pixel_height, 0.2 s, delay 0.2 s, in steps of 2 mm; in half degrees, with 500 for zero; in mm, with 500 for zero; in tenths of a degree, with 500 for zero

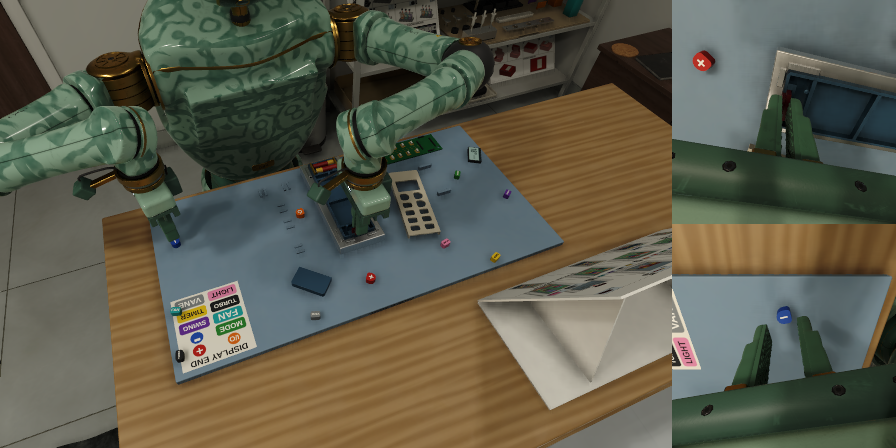R -294 604 479, 0 100 0, -57 0 82, 26. L 46 607 488, 0 100 0, -36 0 93, 6. Base. Camera 1468, 0 78 63, 100 0 0

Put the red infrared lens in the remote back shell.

L359225428500500500494 B500500500
